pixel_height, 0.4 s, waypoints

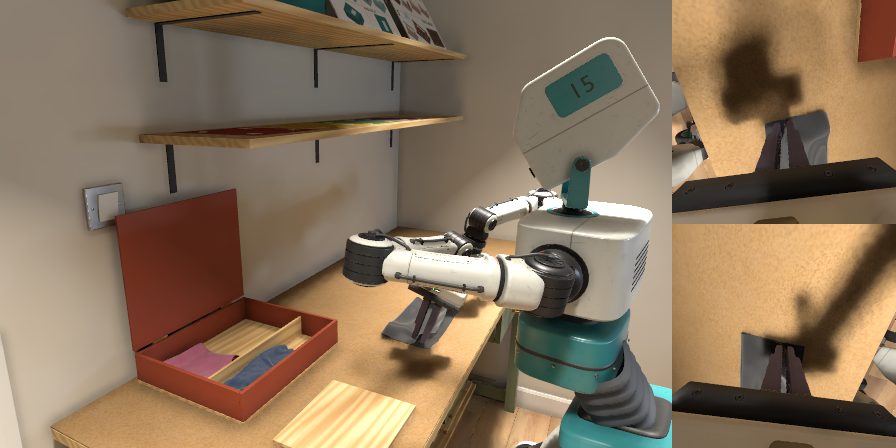R 325 567 1319, -31 95 7, 84 31 -45, 8. L 206 567 1099, -23 95 22, -84 -31 45, 11. Base. Camera 596, 0 25 97, 100 1 0

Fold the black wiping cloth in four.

R448299029500500500508 L421334029500500500505 B500500500
